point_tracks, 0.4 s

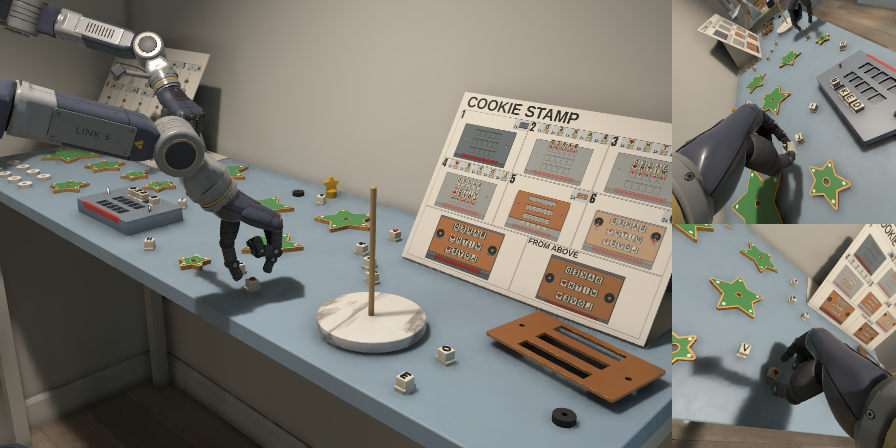R -126 67 1089, 0 94 34, 84 -18 51, 21, tips 15 22 124, 15 72 125, 7 43 74, -10 40 66, -22 39 60. L -336 -155 1549, -2 96 27, -75 -19 63, 5, tips 15 -31 124, 16 -57 126, 7 -45 63, -10 -42 56, -22 -42 51. Base. Camera 473, 0 -94 -34
0: (249.0, 191.4, 1.049)
1: (239.6, 269.9, 1.079)
2: (263.8, 264.2, 1.100)
3: (0.015, 0.022, 0.124)
4: (0.015, 0.072, 0.125)
5: (0.007, 0.043, 0.074)
6: (-0.010, 0.040, 0.066)
7: (-0.022, 0.039, 0.060)
10: (176.7, 94.8, 1.517)
11: (175.5, 150.4, 1.557)
12: (182.5, 151.8, 1.541)
13: (0.015, -0.031, 0.124)
14: (0.016, -0.057, 0.126)
15: (0.007, -0.045, 0.063)
16: (-0.010, -0.042, 0.056)
17: (-0.022, -0.042, 0.051)
base: (0.000, 0.000, 0.000)

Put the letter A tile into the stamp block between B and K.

0: (249.4, 192.1, 1.049)
1: (240.1, 270.5, 1.079)
2: (264.2, 264.8, 1.100)
5: (0.007, 0.043, 0.075)
7: (-0.021, 0.039, 0.060)
10: (166.7, 100.9, 1.448)
11: (166.2, 158.3, 1.491)
12: (165.3, 160.3, 1.472)
13: (0.017, -0.048, 0.118)
14: (0.019, -0.040, 0.119)
16: (-0.011, -0.042, 0.057)
